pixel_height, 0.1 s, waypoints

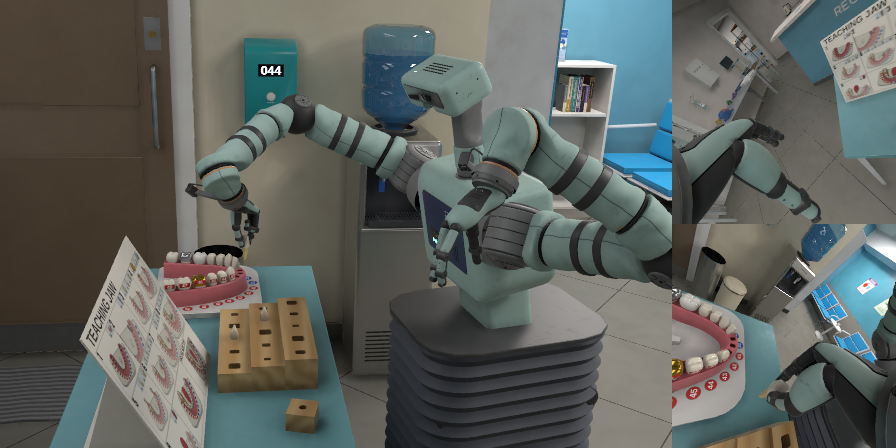R -184 556 1531, 0 100 -1, 57 1 82, 4, tips 13 27 104, 14 50 105, 6 38 53. L 181 376 955, 0 100 1, 68 0 73, 81, tips 13 10 103, 18 -89 104, 3 -90 105. Base. Camera 736, 1 32 95, 100 -3 0

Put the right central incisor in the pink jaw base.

R244238176501523499496t501510496i502490496m500500500 L457265360500500500500 B499500500
